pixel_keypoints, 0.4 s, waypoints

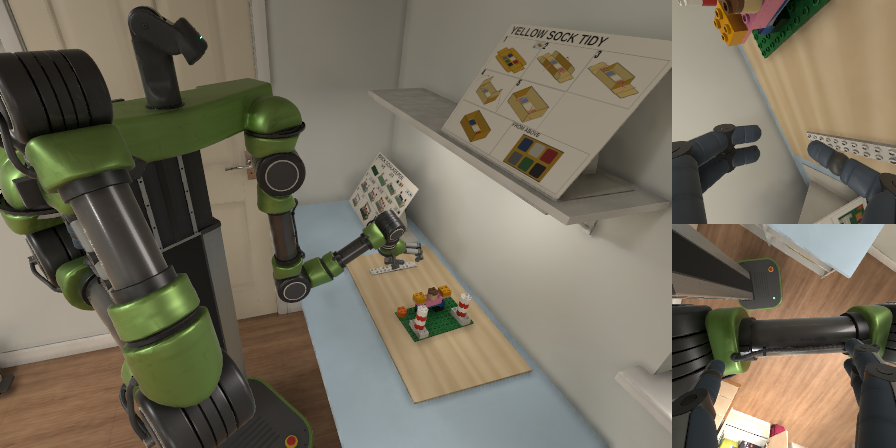R -311 49 480, -2 84 54, 76 36 -54, 126, tips 0 -75 146, 12 74 147, -12 74 147. L 265 129 1283, 68 44 59, -73 38 57, 44, tips 0 31 129, 12 -30 130, -12 -30 131. Base. Camera 1699, 2 -84 -54

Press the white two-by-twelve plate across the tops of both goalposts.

R232431500245522500291591500 L560518531561545536572554537t500501500i500500500m500500500 B500500500
